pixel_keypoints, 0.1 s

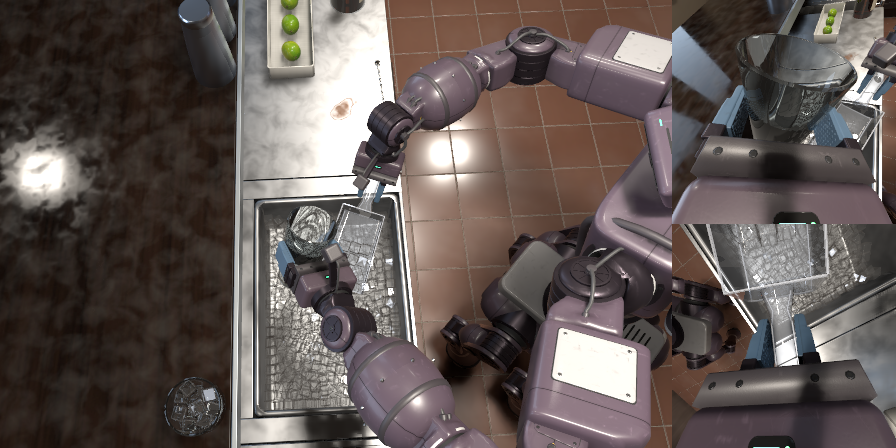R 74 -72 1172, -17 70 70, -95 -30 7, 27. L -53 44 955, -42 -70 57, 87 -14 47, 79. Camera 2058, -1 -35 -94

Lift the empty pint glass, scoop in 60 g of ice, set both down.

R548376543539452523530447522 L497616498491529496445542500
